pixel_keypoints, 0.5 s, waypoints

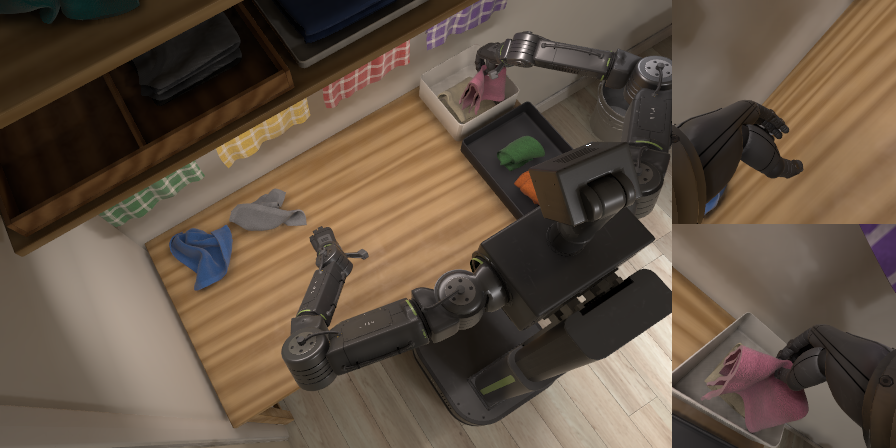R 417 -430 1502, 10 37 93, -51 -78 36, 0, tips 11 36 103, 20 48 106, 3 49 106, -11 43 103, -24 42 92. L -15 58 1469, 7 30 95, 36 88 -30, 42, tips 13 -12 105, 18 -66 105, 3 -67 105, -10 -68 102, -23 -69 92. Base. Camera 2288, -10 -36 -93

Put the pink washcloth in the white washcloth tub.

R651240522645284521643280519t506527484i497480491m501488494r500498499l500502500 L490512500498547499489513501t500500500i500500500m500500500r500500500l500500500 B500500500
